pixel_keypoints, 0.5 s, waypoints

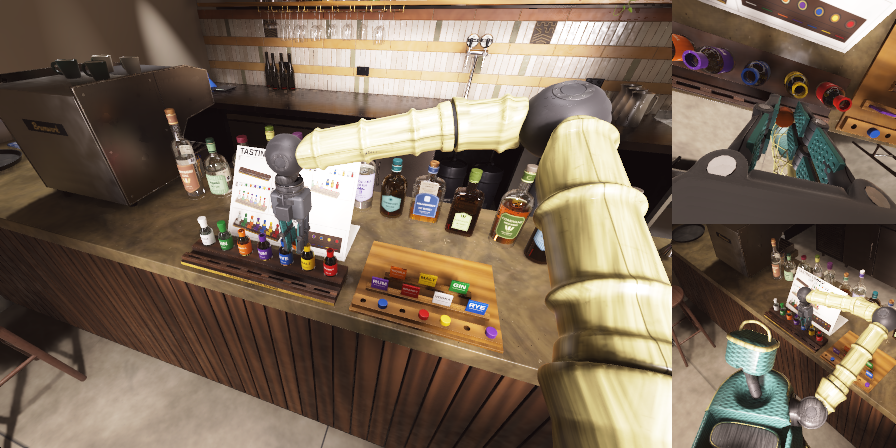R -102 44 738, 1 82 58, 95 18 -27, 21. Base. Head -16 36. Camera 617, 0 -81 -59

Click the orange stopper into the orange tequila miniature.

R399426567403484560414487565 B500500500
